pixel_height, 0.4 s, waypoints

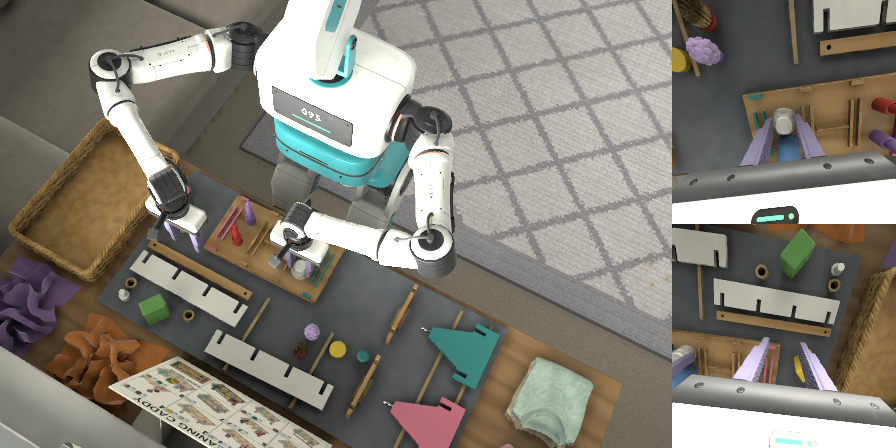R -311 1454 681, 0 100 0, -89 0 46, 55. L -43 1530 647, 0 100 1, -89 0 45, 38. Base. Camera 1583, 3 89 45, 100 -3 0

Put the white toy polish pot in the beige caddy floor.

R187239128 L300266050500500500515 B500500500
